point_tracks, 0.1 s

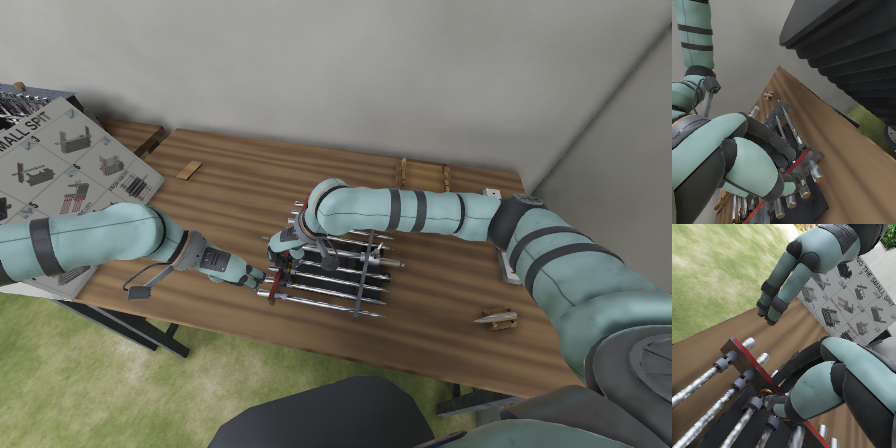R -100 83 571, -2 63 78, -99 -10 5, 13, tips 12 27 104, 17 52 105, 4 52 105. L -171 114 516, 11 49 87, -98 -7 16, 17, tips 13 -24 104, 18 -54 105, 3 -54 105. Base. Camera 613, 2 -63 -78
0: (279.5, 227.3, 0.478)
1: (295.2, 263.1, 0.570)
2: (279.9, 261.4, 0.572)
3: (0.012, 0.027, 0.104)
4: (0.017, 0.052, 0.105)
5: (0.004, 0.052, 0.105)
10: (214.3, 259.0, 0.412)
11: (236.4, 281.6, 0.519)
12: (254.6, 283.6, 0.513)
13: (0.013, -0.024, 0.104)
14: (0.018, -0.054, 0.105)
15: (0.003, -0.054, 0.105)
base: (0.000, 0.000, 0.000)

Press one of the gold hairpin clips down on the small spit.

0: (279.6, 227.3, 0.478)
1: (295.3, 263.1, 0.570)
2: (279.9, 261.4, 0.572)
3: (0.013, 0.027, 0.105)
4: (0.017, 0.052, 0.106)
5: (0.004, 0.052, 0.106)
10: (225.8, 258.4, 0.417)
11: (244.1, 281.8, 0.523)
12: (262.1, 284.9, 0.516)
